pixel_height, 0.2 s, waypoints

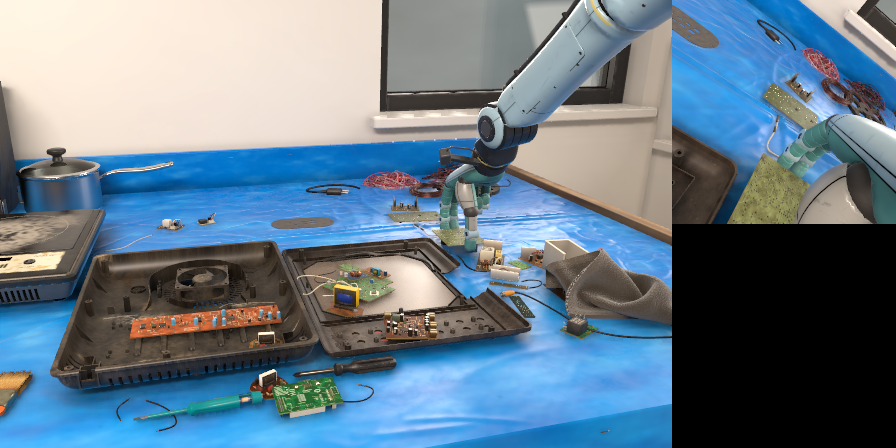R 239 374 1070, 0 100 0, -17 0 98, 87, tips 18 4 148, 28 109 150, 7 109 149, -12 48 76, -25 47 69. Camera 405, 0 32 95, 100 0 0

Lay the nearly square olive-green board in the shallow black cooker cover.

R459231033500500500485t500512501i500495501m500496500r500500497l501501497
